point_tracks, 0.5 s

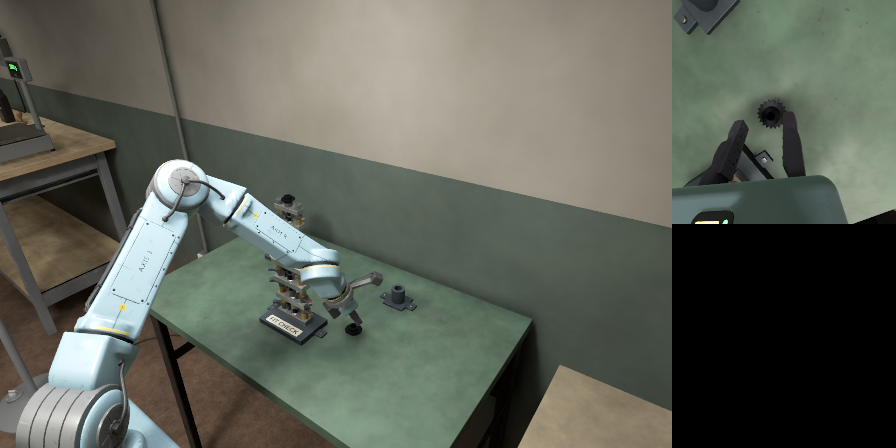R 49 227 1077, 43 69 58, 43 41 -80, 42. Base. Camera 767, -5 -88 -47
0: (333.8, 287.5, 1.007)
1: (349.4, 310.7, 1.102)
2: (361.7, 325.8, 1.052)
base: (0.000, 0.000, 0.000)

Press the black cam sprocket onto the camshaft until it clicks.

0: (333.8, 291.9, 1.013)
1: (349.3, 314.7, 1.108)
2: (361.5, 329.9, 1.058)
